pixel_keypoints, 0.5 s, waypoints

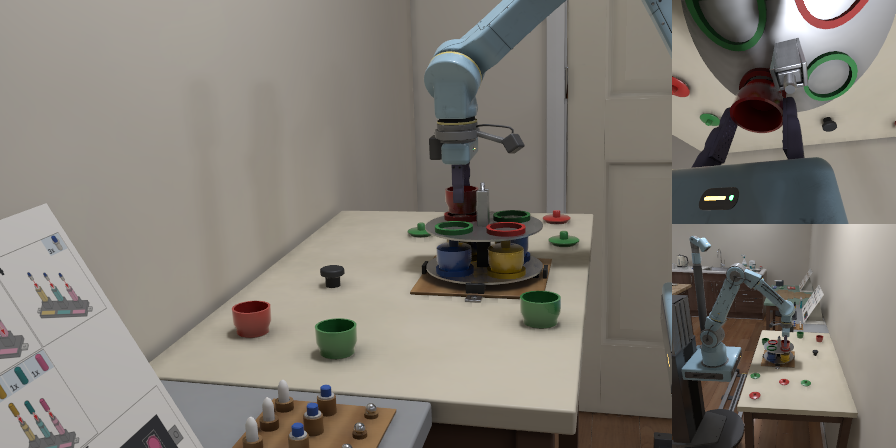R 197 -47 1367, 6 97 24, -30 25 -92, 53. Base. Camera 1287, -6 -97 -24

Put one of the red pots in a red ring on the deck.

R619354503624458499618471505 B500500500
